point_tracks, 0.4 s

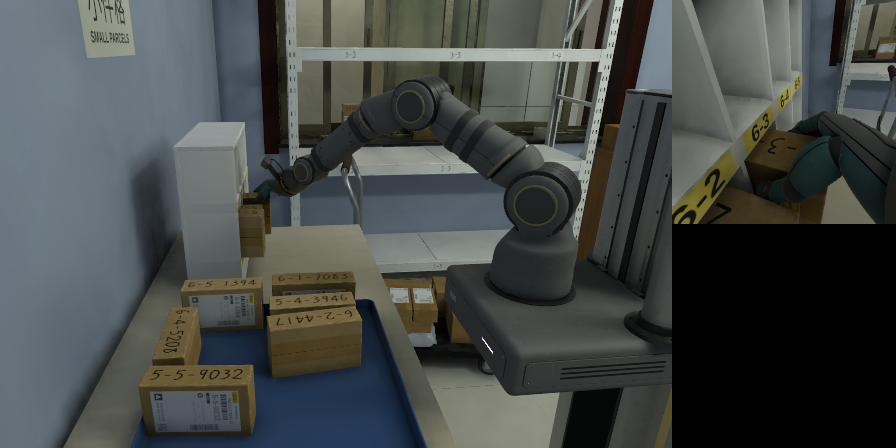R -215 -47 1201, -75 64 16, -10 -35 93, 48, tips 12 9 105, 17 69 105, 3 70 105. Base. Camera 527, 1 -94 -34
0: (283.9, 172.2, 1.182)
1: (247.5, 208.5, 1.169)
2: (249.3, 200.0, 1.233)
3: (0.012, 0.009, 0.105)
4: (0.017, 0.069, 0.105)
5: (0.003, 0.070, 0.105)
base: (0.000, 0.000, 0.000)

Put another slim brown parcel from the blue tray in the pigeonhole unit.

0: (283.7, 172.1, 1.181)
1: (247.2, 209.4, 1.162)
2: (249.3, 199.2, 1.238)
3: (0.013, 0.002, 0.104)
4: (0.018, 0.077, 0.105)
5: (0.003, 0.074, 0.105)
